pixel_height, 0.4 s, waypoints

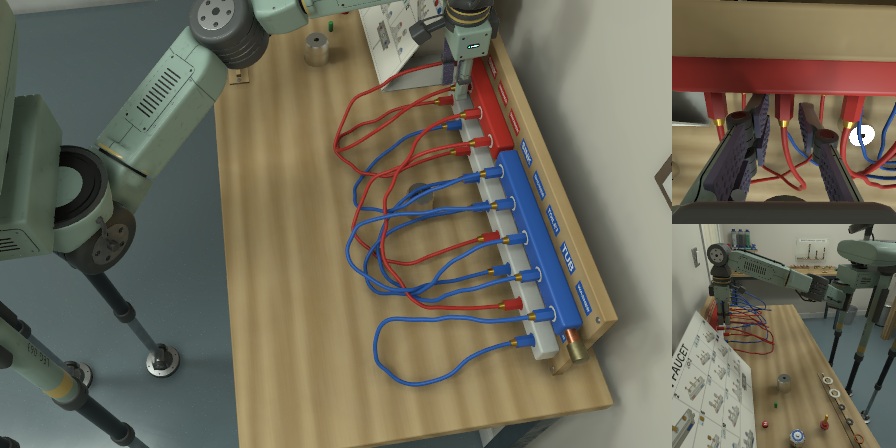R 206 774 742, 7 100 1, 17 0 -98, 27. Base. Camera 935, 0 86 52, 100 0 0

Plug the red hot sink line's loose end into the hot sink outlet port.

R457081162500501501513 B500500500
